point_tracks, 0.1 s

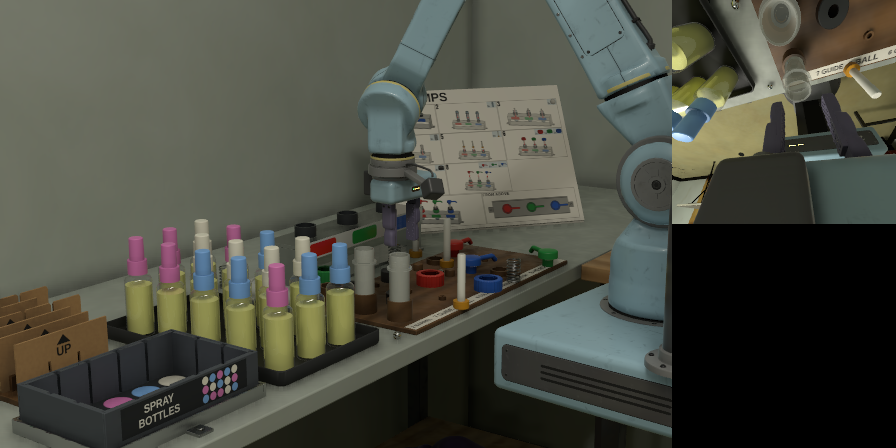R 82 18 1615, 2 97 22, 69 -17 70, 38. Base. Camera 1298, -2 -97 -22
0: (391.6, 153.5, 1.588)
1: (378.7, 239.5, 1.594)
2: (404.9, 232.1, 1.635)
base: (0.000, 0.000, 0.000)

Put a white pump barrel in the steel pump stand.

0: (390.7, 166.0, 1.592)
1: (377.5, 251.6, 1.600)
2: (403.7, 243.9, 1.640)
